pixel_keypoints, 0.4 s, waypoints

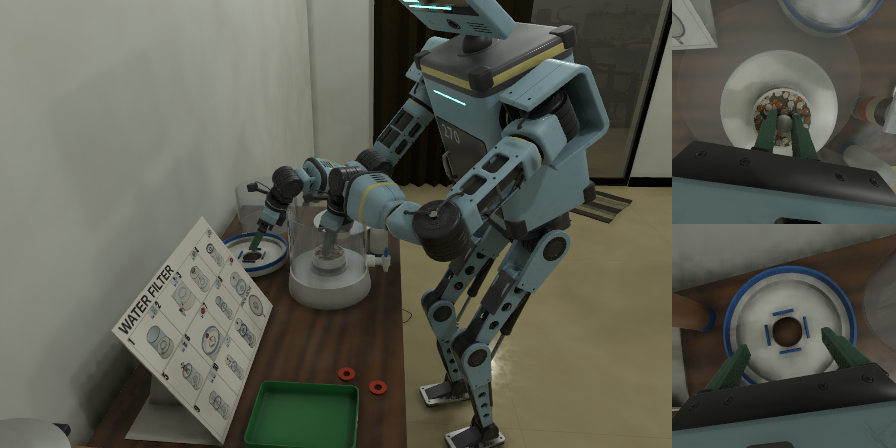R -234 41 1421, -47 76 44, 9 -46 88, 100. L -21 60 1274, -23 80 56, 40 -45 80, 21. Base. Camera 761, -3 -89 -46

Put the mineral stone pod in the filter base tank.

R438472500 L501487507492536500489542512
